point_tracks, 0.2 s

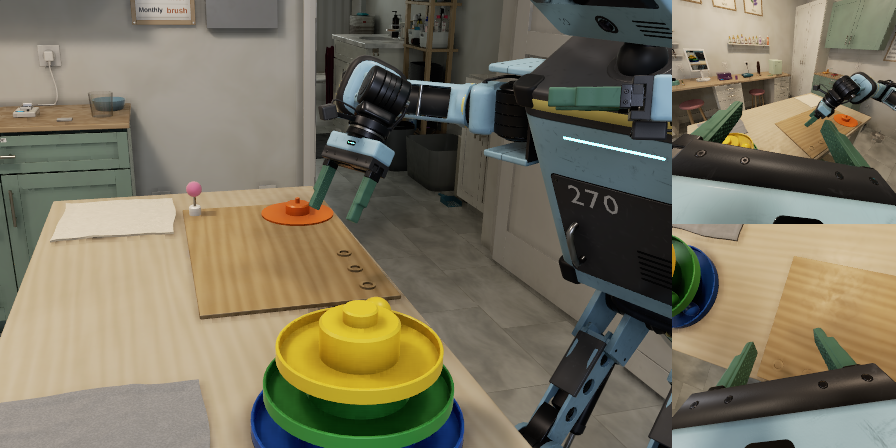R -2 -26 1110, -39 92 -5, -69 -25 68, 80. L 268 -147 801, -93 -7 36, 37 -12 92, 110. Base. Camera 493, 2 -94 -33
0: (362.3, 140.1, 1.117)
1: (355.3, 214.4, 1.076)
2: (313.5, 199.9, 1.144)
10: (675.1, 99.1, 0.757)
11: (565.3, 101.0, 0.860)
12: (558.4, 95.8, 0.741)
base: (0.000, 0.000, 0.000)

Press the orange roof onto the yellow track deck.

0: (357.4, 135.9, 1.163)
1: (345.7, 206.8, 1.125)
2: (310.9, 192.1, 1.200)
10: (675.0, 99.0, 0.757)
11: (565.2, 100.9, 0.861)
12: (558.4, 95.8, 0.741)
